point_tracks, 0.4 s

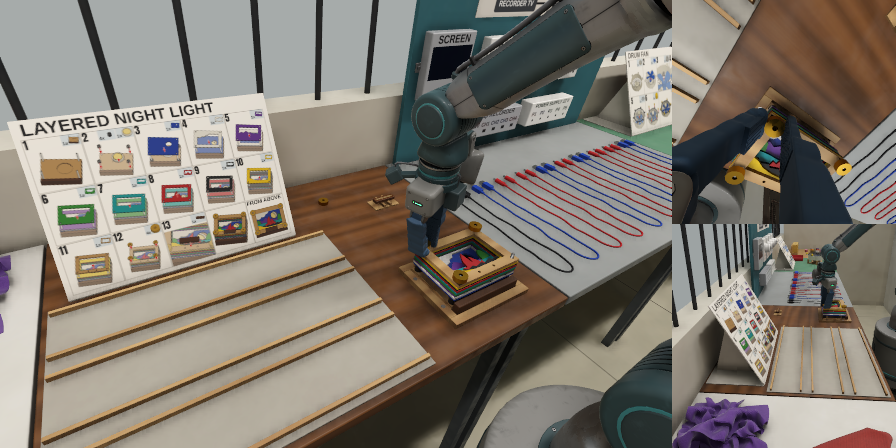R 168 30 689, 5 75 66, 64 -54 56, 22. Base. Camera 503, 5 -81 -59
0: (434.8, 186.3, 0.609)
1: (420.7, 245.8, 0.677)
2: (432.1, 232.9, 0.700)
base: (0.000, 0.000, 0.000)

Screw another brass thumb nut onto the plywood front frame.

0: (434.9, 186.3, 0.609)
1: (419.2, 247.5, 0.674)
2: (433.8, 231.3, 0.704)
